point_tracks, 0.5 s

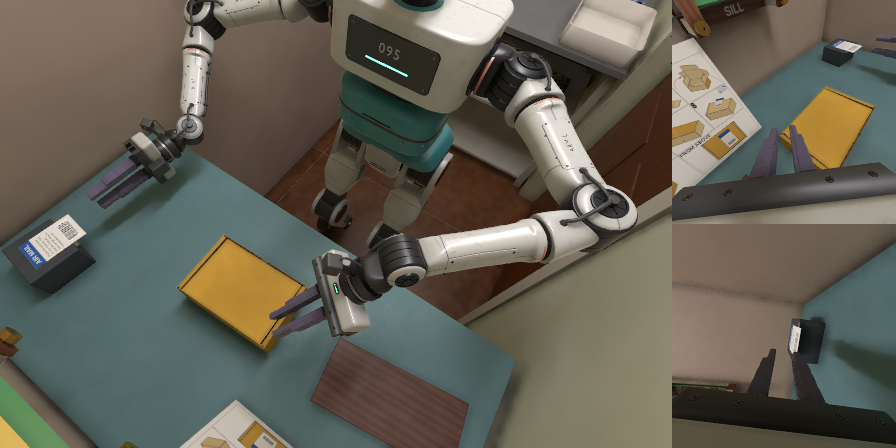R -537 -59 772, -68 68 -30, 1 41 91, 30. L -100 178 611, -76 48 44, -27 -85 46, 20. Base. Camera 794, 6 -48 -88
0: (142.8, 164.0, 0.807)
1: (90.9, 191.6, 0.749)
2: (105.2, 202.2, 0.795)
10: (329.3, 296.4, 0.558)
11: (277.0, 311.4, 0.620)
12: (281.4, 333.5, 0.601)
base: (0.000, 0.000, 0.000)

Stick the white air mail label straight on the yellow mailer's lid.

0: (126.1, 184.2, 0.820)
1: (73.6, 212.8, 0.761)
2: (88.7, 222.1, 0.807)
10: (329.3, 296.5, 0.558)
11: (276.9, 311.5, 0.620)
12: (281.3, 333.5, 0.602)
